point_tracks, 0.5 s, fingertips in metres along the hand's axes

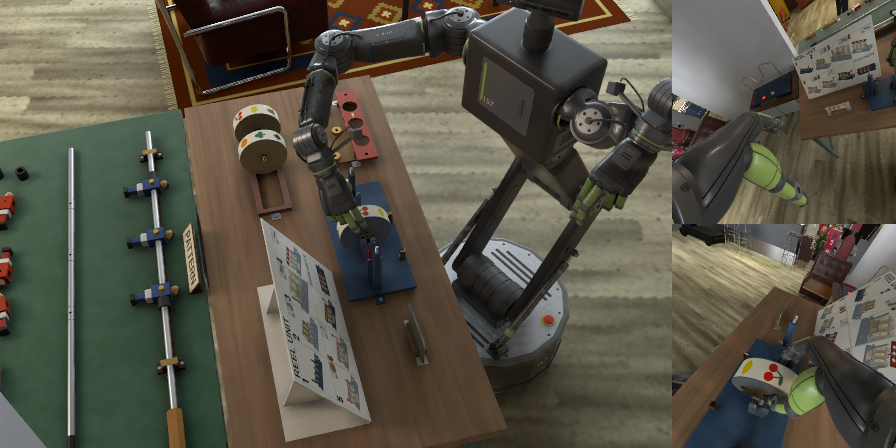R 51 -20 1827, 38 51 78, 22 76 -61, 47, tips 15 16 124, 24 78 126, 7 78 125, -10 40 66, -21 39 59. L 488 -42 1410, 4 63 77, 79 -49 36, 96, tips 15 12 123, 24 -105 124, 6 -106 125, -10 -40 67, -21 -39 59. Base. Camera 2392, -4 -63 -77
0: (337.4, 187.6, 1.734)
1: (352.9, 204.3, 1.847)
2: (359.4, 225.6, 1.806)
3 thumb: (0.015, 0.016, 0.124)
4 index: (0.024, 0.078, 0.126)
5 middle: (0.007, 0.078, 0.125)
6 ring: (-0.010, 0.040, 0.066)
7 little: (-0.021, 0.039, 0.059)
10: (614.2, 155.0, 1.317)
11: (619.3, 185.5, 1.431)
12: (577.3, 215.7, 1.389)
13 thumb: (0.015, 0.012, 0.123)
14 index: (0.024, -0.105, 0.124)
15 middle: (0.006, -0.106, 0.125)
16 ring: (-0.010, -0.040, 0.067)
17 little: (-0.021, -0.039, 0.059)
base: (0.000, 0.000, 0.000)

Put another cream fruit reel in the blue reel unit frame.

0: (334.6, 159.7, 1.686)
1: (348.0, 178.5, 1.803)
2: (355.3, 202.1, 1.757)
3 thumb: (0.015, 0.012, 0.124)
4 index: (0.024, 0.082, 0.126)
5 middle: (0.007, 0.082, 0.125)
10: (614.3, 155.1, 1.317)
11: (619.4, 185.7, 1.431)
12: (577.4, 215.8, 1.389)
16 ring: (-0.010, -0.041, 0.066)
17 little: (-0.022, -0.038, 0.060)
